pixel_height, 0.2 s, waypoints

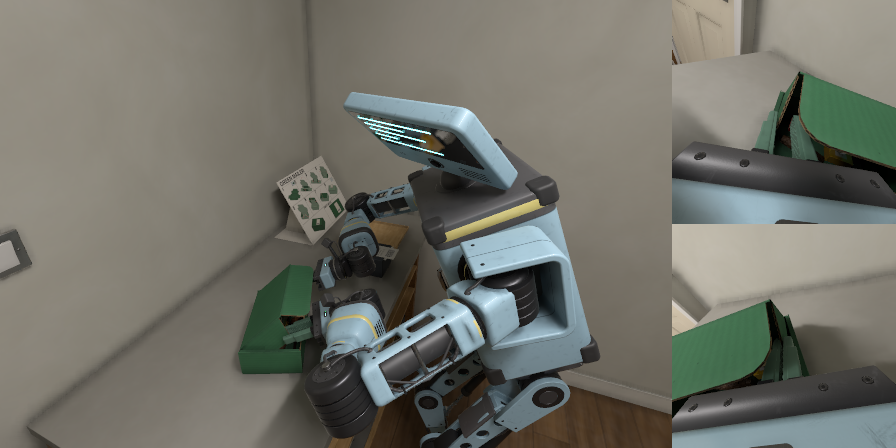R -134 635 900, -93 36 4, 8 9 99, 2. L -131 638 682, -94 33 -6, -10 -8 99, 20. Base. Camera 754, -1 44 90, 100 2 0

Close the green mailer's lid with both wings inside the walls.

R295281119500500500498 L294331122500500499499 B500500500
